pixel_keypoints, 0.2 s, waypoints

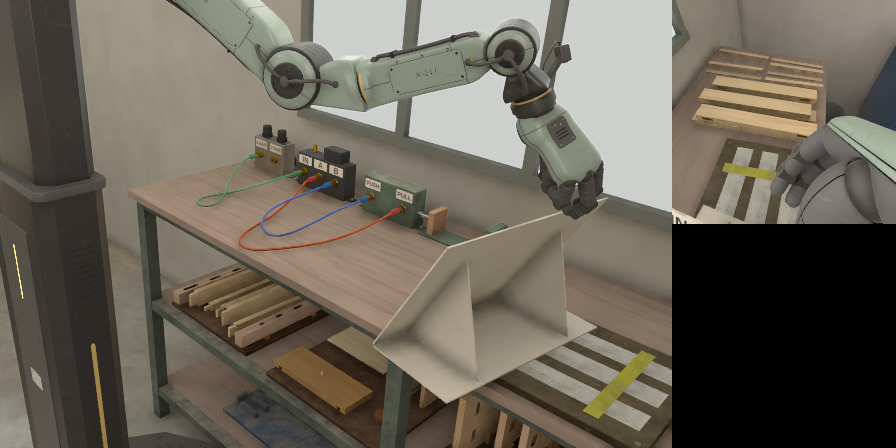R 365 -49 1042, 13 59 80, 54 63 -56, 32, tips 19 31 149, 31 82 150, 8 81 150, -13 49 80. Base. Camera 694, 5 -91 -40

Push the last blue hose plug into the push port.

R709425545687479541712511540t500500500i500499500m500500500r500500500 B500500500
